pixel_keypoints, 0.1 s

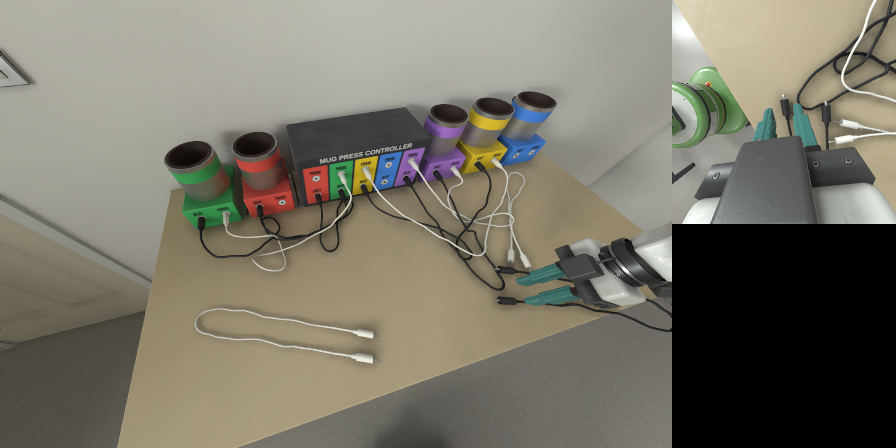R 374 127 429, -37 52 77, 7 -81 58, 27. Base. Head -14 54. Camera 497, 0 -58 -81

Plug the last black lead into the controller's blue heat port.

R776563501698616500688581501 E499500
